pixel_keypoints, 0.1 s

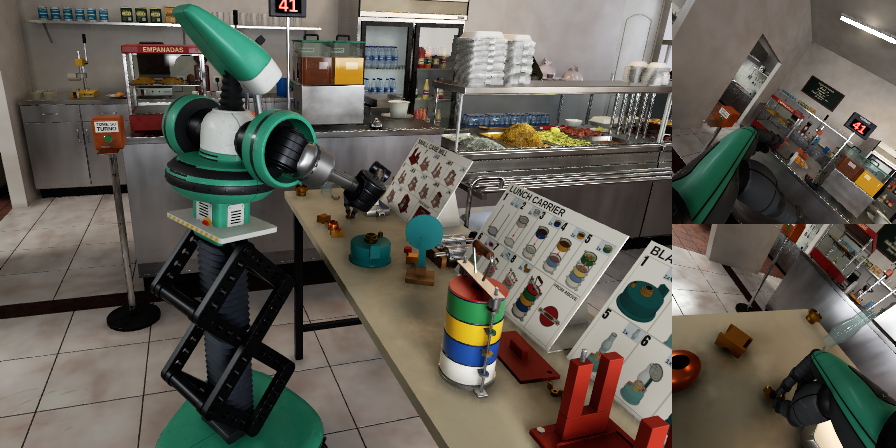R 57 -38 1894, -8 91 41, -67 -35 65, 0, tips 15 38 124, 17 54 126, 6 44 68, -10 40 61, -21 40 55. L -289 -575 1843, 34 -16 93, 90 35 -27, 96, tips 15 12 123, 21 -106 124, 4 -106 125, -13 -107 122, -28 -104 102. Base. Camera 646, 2 -94 -35

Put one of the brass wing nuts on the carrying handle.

R517432497t501504499i501496499m500500500r500500500l500501499 L403257500 B500500500
